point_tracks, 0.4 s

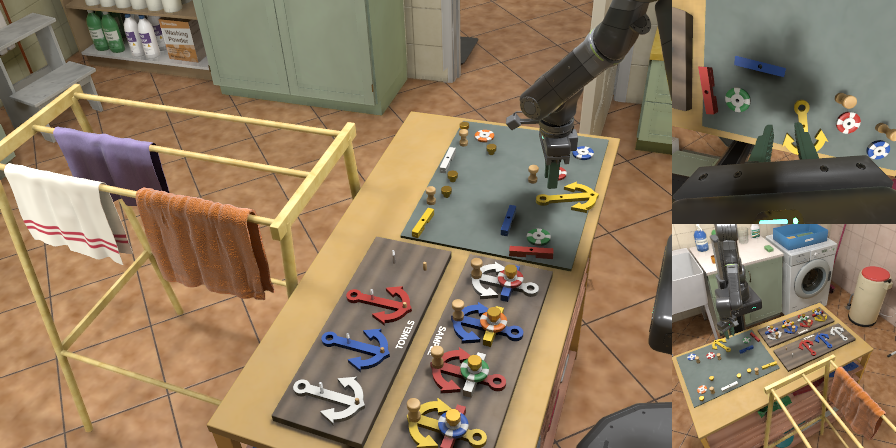R 469 -101 1618, 11 77 63, 7 -64 77, 29. Base. Camera 1109, -12 -76 -64
0: (554.3, 130.1, 1.542)
1: (551.8, 183.5, 1.599)
2: (548.4, 170.1, 1.637)
base: (0.000, 0.000, 0.000)

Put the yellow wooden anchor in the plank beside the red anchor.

0: (574.4, 134.3, 1.592)
1: (571.9, 185.8, 1.649)
2: (567.1, 172.6, 1.687)
